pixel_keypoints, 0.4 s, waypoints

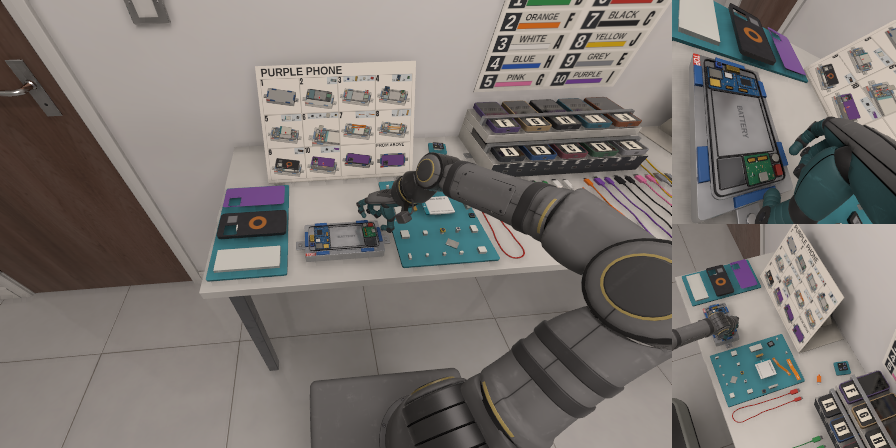R 92 2 692, -2 73 68, -72 -49 50, 26, tips 13 17 92, 12 75 94, 5 36 62. Base. Head -5 48. Camera 556, 0 -67 -74

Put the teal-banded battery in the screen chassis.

R592407538585474543577462539t501505499i503483498m500500500 B500500500 E499500
